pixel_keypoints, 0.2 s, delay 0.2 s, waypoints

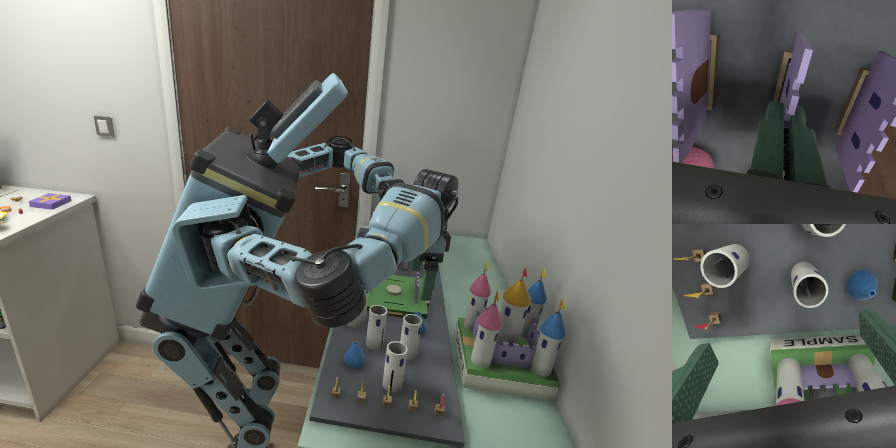R 185 121 899, -6 91 40, 0 -41 91, 110. L 173 80 1428, -5 91 40, -99 -11 13, 3. Base. Camera 1570, 5 -92 -40

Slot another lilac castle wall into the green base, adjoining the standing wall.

R591507498589606500578558499 L555472451550522454554523452 B499500500
